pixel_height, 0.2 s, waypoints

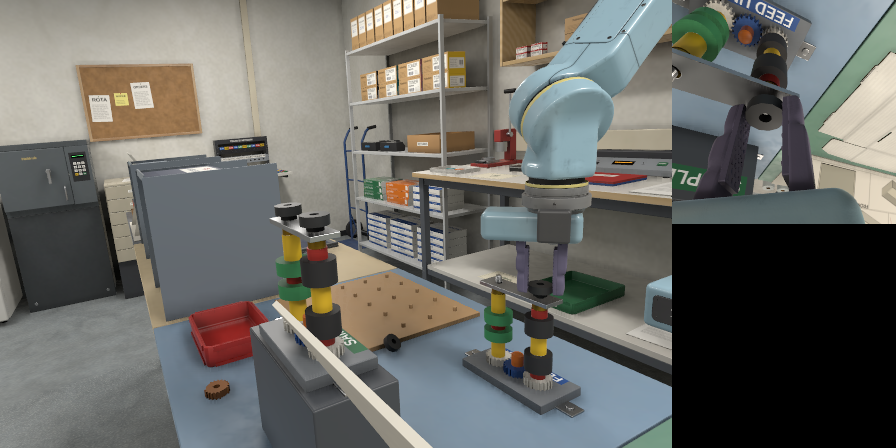R 237 199 494, -1 100 0, 89 1 -45, 25. Camera 344, -2 22 98, 100 8 0

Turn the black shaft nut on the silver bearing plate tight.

R549284144499555500490
